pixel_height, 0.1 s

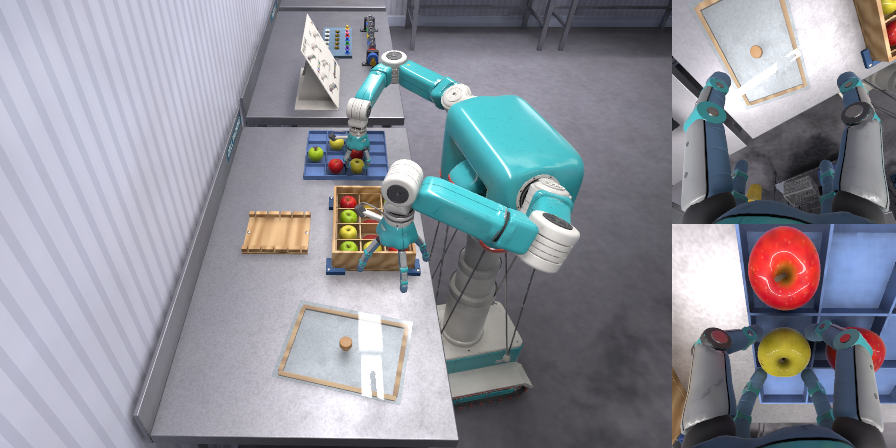R 70 1020 1461, -1 100 0, 72 0 70, 60, tips 0 -36 123, 37 0 123, 0 37 123, -37 0 123. L 121 772 734, 0 100 0, -20 0 98, 126, tips 0 73 123, 73 0 123, 0 -73 123, -73 0 123. Base. Camera 1067, 0 67 74, 100 0 0

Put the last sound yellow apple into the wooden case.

R356162046500500500499t500501500i498500500m500498500r502500500 L393261295 B500500500
